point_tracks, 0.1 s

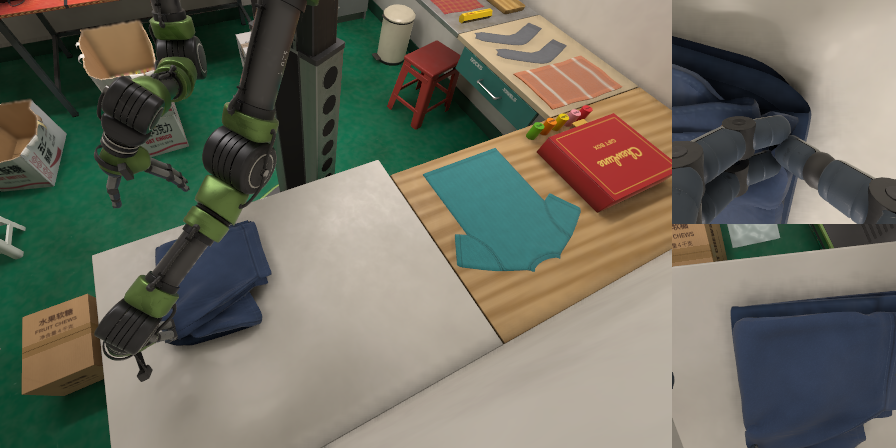R -431 -73 730, -5 50 86, 91 -33 25, 126, tips 0 -75 146, 12 74 147, -12 74 147. L -408 266 745, 4 28 96, -91 41 -9, 0, tips 0 4 141, 12 -5 144, -12 -8 144. Base. Camera 865, 5 -50 -87
0: (122.0, 156.4, 0.626)
1: (115.6, 201.6, 0.712)
2: (182.0, 182.2, 0.748)
3: (0.000, -0.075, 0.146)
4: (0.012, 0.074, 0.147)
5: (-0.012, 0.074, 0.147)
10: (129.5, 338.7, 0.630)
11: (159.1, 337.0, 0.744)
12: (167.1, 333.3, 0.746)
13: (0.000, 0.004, 0.141)
14: (0.012, -0.005, 0.144)
15: (-0.012, -0.008, 0.144)
base: (0.000, 0.000, 0.000)

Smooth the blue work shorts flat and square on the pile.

0: (122.1, 156.5, 0.626)
1: (115.7, 201.7, 0.712)
2: (182.1, 182.3, 0.748)
5: (-0.012, 0.073, 0.147)
10: (130.0, 340.8, 0.632)
11: (159.4, 338.9, 0.746)
12: (167.4, 335.2, 0.748)
13: (0.000, -0.015, 0.129)
14: (0.012, 0.011, 0.135)
15: (-0.012, 0.010, 0.135)
